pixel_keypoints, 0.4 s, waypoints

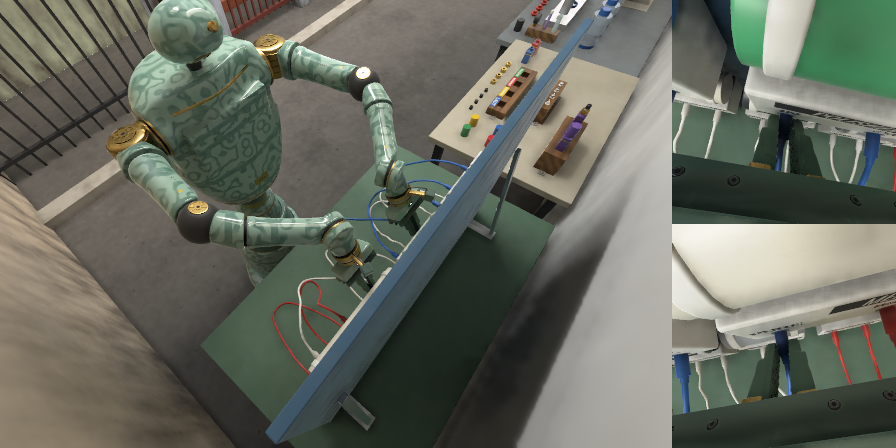R 86 162 841, 44 70 57, -64 69 -35, 12. L 232 18 921, 45 70 55, -63 69 -36, 13. Base. Camera 1859, -6 -51 -86

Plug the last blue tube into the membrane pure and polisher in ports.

R512545503536578505524599498 L563461502573516497582499504 B500500500
